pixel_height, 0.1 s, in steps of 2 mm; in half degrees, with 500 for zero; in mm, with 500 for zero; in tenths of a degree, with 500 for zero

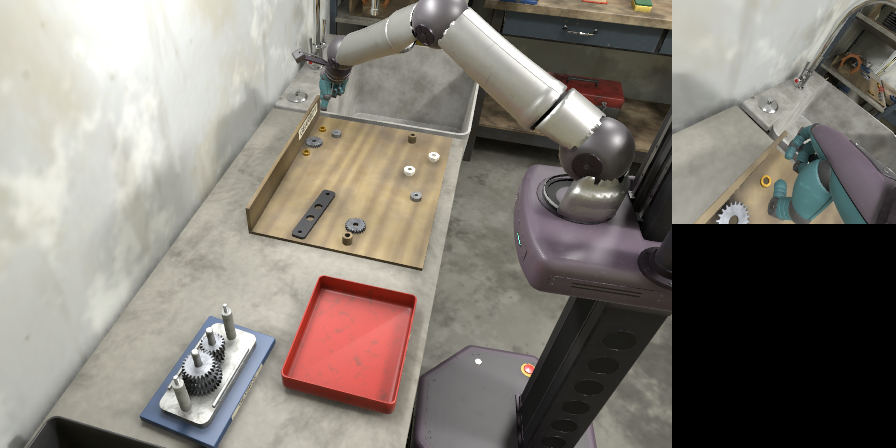R -27 744 1283, -17 99 -1, -1 1 100, 17, tips 17 24 107, 17 69 108, 6 43 75, -10 40 66, -21 39 59. Base. Camera 1697, 1 68 73, 100 -1 0

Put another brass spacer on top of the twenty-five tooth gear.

R322107470500500500501t500500500i500500500m500500500r500500500l500500500 B500500500
